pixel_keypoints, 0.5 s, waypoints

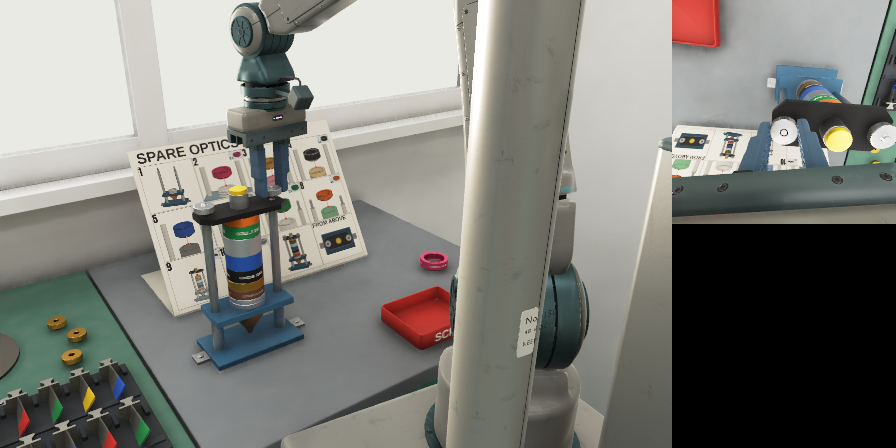R -97 -58 880, 1 92 38, -72 28 -64, 27. Camera 541, -1 -92 -39

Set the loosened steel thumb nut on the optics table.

R430323500451436501417448499
